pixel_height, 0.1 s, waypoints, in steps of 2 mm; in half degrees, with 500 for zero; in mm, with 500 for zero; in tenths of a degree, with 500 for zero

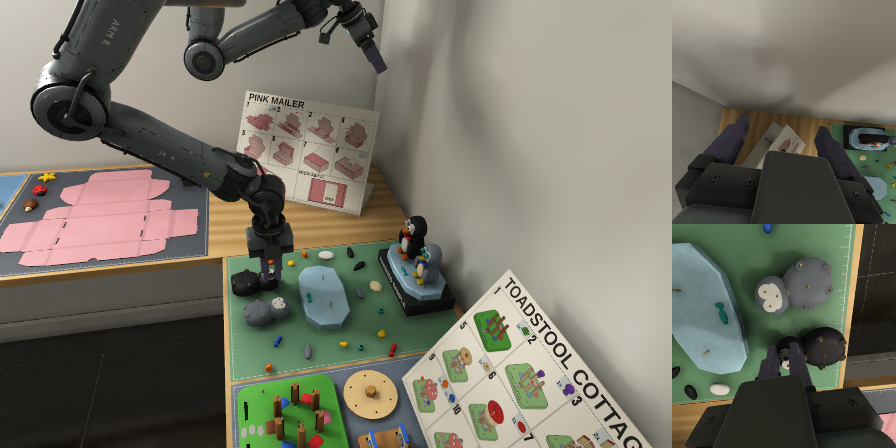R -116 682 735, 0 100 0, -96 0 -27, 17. L 123 334 1204, 55 83 9, 15 0 -99, 94. Base. Camera 1514, 3 59 81, 100 -5 0

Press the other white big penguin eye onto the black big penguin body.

R272262423500486500506 L375060590 B500500500
